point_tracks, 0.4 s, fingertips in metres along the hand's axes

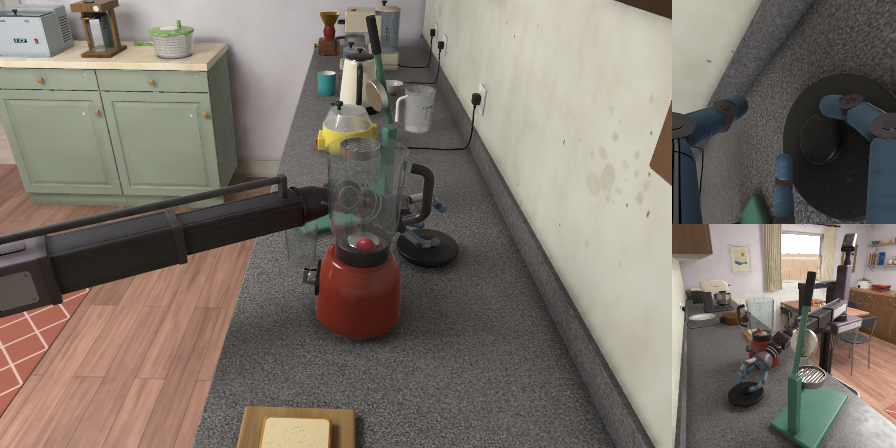R 220 1 1202, 85 24 47, -43 84 34, 70, tips 0 -43 147, 37 22 147, -37 21 147. Camera 692, 1 -86 -51
0: (388.3, 210.3, 1.146)
1: (439.5, 207.1, 1.186)
2: (420.6, 239.6, 1.217)
3 thumb: (0.000, -0.043, 0.147)
4 index: (0.037, 0.022, 0.147)
5 middle: (-0.037, 0.021, 0.147)

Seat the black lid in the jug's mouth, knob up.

0: (388.0, 212.8, 1.149)
1: (439.0, 209.5, 1.190)
2: (420.1, 241.9, 1.220)
3 thumb: (0.000, -0.044, 0.147)
